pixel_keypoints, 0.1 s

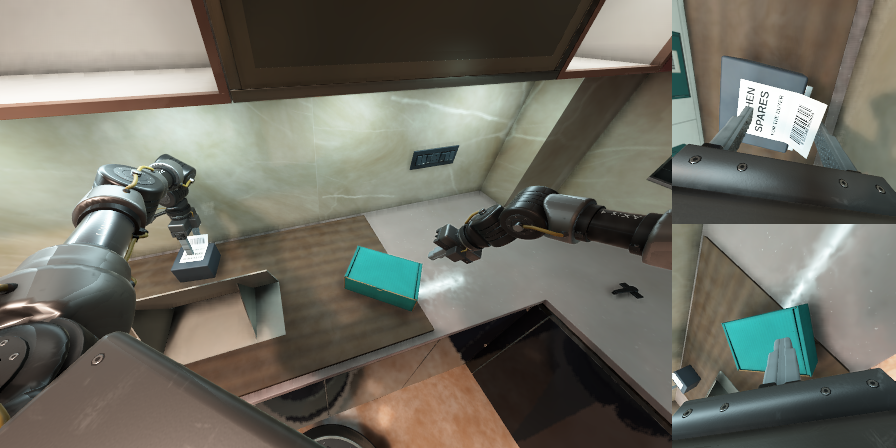R 294 95 677, -31 44 84, 85 53 4, 0. L -515 70 812, -3 81 59, -18 -58 79, 78. Base. Head 22 42. Camera 705, 0 -74 -67

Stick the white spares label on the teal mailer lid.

R627523500592542500599549500 L346486500362515500353541500 B500500500
